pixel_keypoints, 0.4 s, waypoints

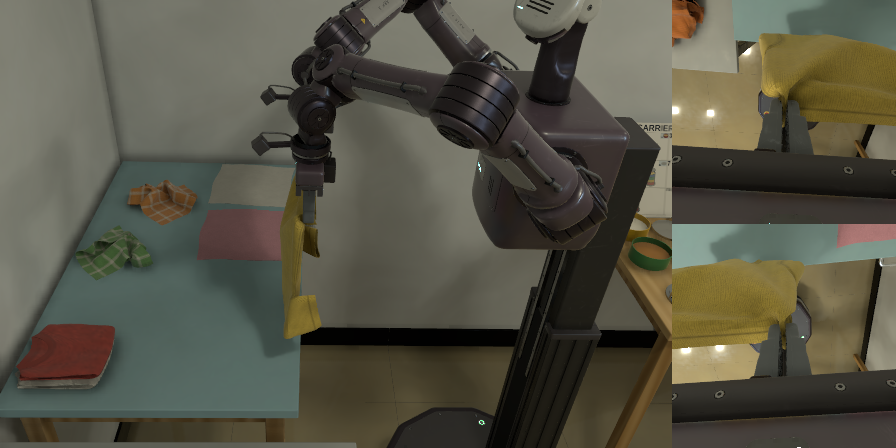R -54 -128 1286, -5 82 57, -3 -57 82, 4. L -50 -18 1129, -5 82 56, -2 -57 82, 3. Base. Camera 1868, 4 -82 -57

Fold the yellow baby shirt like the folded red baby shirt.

R482333502480416500480406504 L483403502480484500481492505 B500500500
